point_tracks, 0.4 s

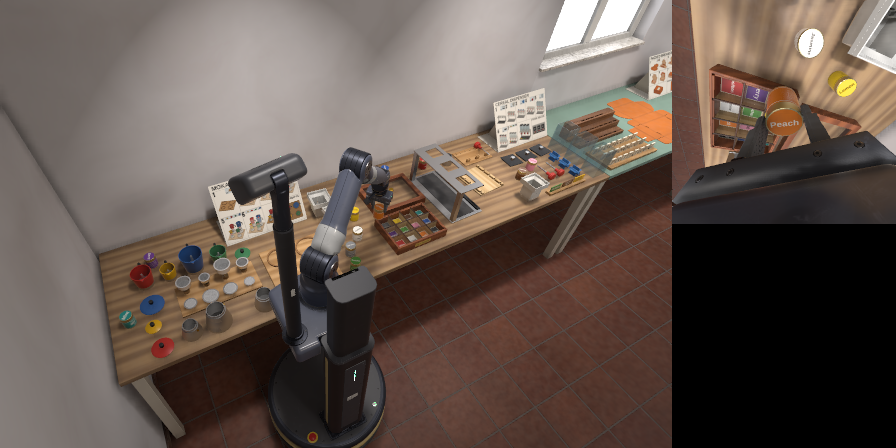R 199 -75 1907, 7 56 83, -90 -32 30, 49. Base. Camera 1510, 1 -70 -72
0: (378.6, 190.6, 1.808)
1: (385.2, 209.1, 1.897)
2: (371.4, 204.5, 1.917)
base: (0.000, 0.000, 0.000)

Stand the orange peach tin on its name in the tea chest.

0: (400.3, 194.1, 1.819)
1: (404.9, 212.2, 1.908)
2: (393.0, 208.0, 1.927)
